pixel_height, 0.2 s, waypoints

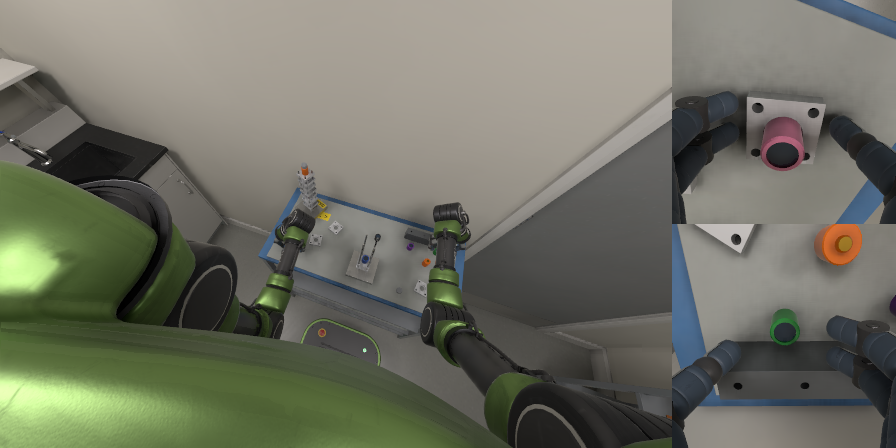R 427 835 359, 0 100 0, -97 0 26, 58, tips 0 -39 145, 12 37 146, -12 36 146. L -188 883 386, 0 100 0, -99 0 12, 62, tips 0 40 146, 12 -39 147, -12 -38 147. Base. Camera 910, 0 87 49, 100 0 0

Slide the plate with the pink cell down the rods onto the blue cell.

R441247075500500500501t500500500i500500500m500500500 L291246025500500500490t500495500i500505500m500505500 B500500500
